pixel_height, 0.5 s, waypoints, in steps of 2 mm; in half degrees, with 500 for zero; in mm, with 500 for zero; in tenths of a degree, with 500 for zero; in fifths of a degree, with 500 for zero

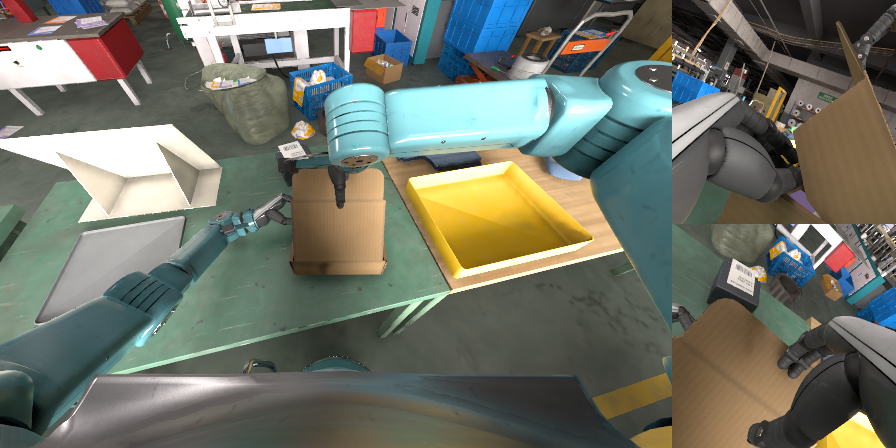R 9 334 331, 0 100 0, 2 0 100, 62, tips 15 8 124, 21 85 125, 4 85 125. L -83 486 370, 93 18 -33, -37 39 -84, 6, tips 18 -38 124, 21 -59 125, 4 -59 125. Base. Head 0 54. Camera 1377, 0 81 58, 100 0 0

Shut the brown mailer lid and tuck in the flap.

R340192498491499500501t500500499i500500500m499501500 L305218444500500500509t493510501i500500500m500501500 E499500
